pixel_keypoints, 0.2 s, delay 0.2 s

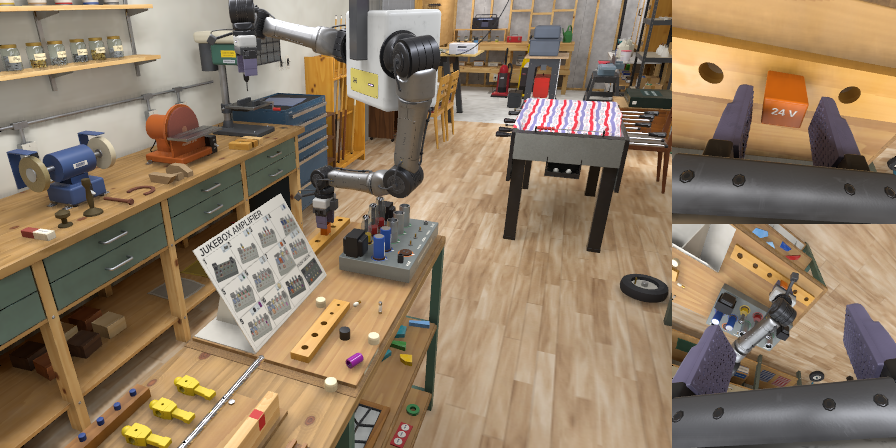R -280 -488 1561, 2 91 41, -36 -37 86, 94. L -39 -7 1815, 2 92 40, 41 -37 83, 50. Base. Camera 808, -2 -91 -41

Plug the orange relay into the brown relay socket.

R407209500 L487457504492497504484507504 B500500500
